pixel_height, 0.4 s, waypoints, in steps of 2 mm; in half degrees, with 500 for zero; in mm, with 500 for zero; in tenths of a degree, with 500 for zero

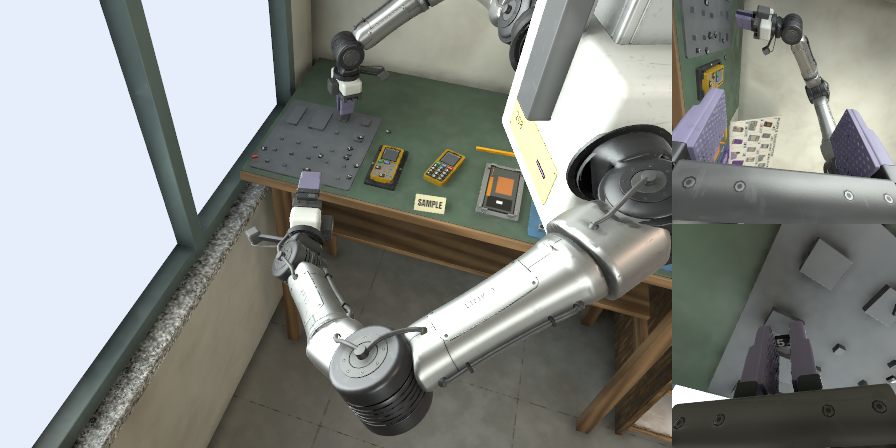R 37 882 1234, 0 100 1, 36 1 -93, 14. L -39 742 741, 9 0 100, 0 -100 0, 94. Base. Camera 1787, 1 74 67, 100 -1 0

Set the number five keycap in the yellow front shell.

R363128459499451499496 L311197522 B500500500
